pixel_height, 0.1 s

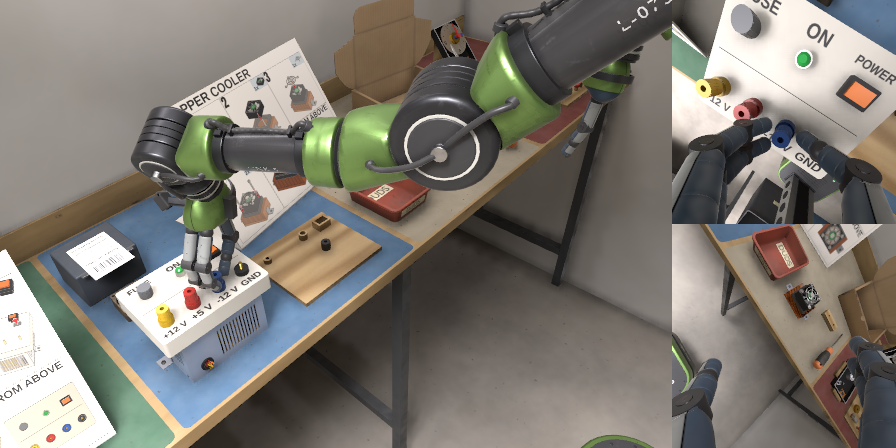R 364 486 888, -44 81 39, -21 -51 83, 126, tips 0 -75 146, 12 74 147, -12 74 147. L -221 560 590, -7 97 -22, 33 23 92, 25, tips 0 21 146, 12 -20 147, -12 -20 147. Base. Camera 703, -4 63 78, 100 7 0

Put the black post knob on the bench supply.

R552113217i500500500m500500500 L214267154501480500499t500500500i500500500m500500501 B500500500
